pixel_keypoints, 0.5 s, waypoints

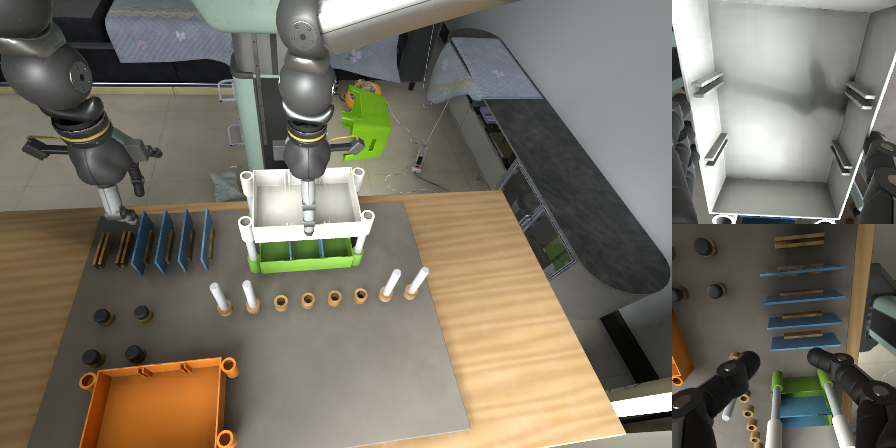R -338 -37 567, -9 56 82, -12 -83 55, 38, tips 0 -29 145, 23 102 129, 0 27 147, -23 103 129. L -57 -55 644, -8 56 82, 12 83 -55, 126, tips 0 75 145, 23 -78 144, 0 -78 144, -23 -78 144. Base. Camera 1458, 9 -56 -82

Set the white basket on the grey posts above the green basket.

R264387500289520457308419539t500456501i500472518m500543501r500472517 L470386503472502505467416500t500470507i500516505m500517505r500516505 B500500500
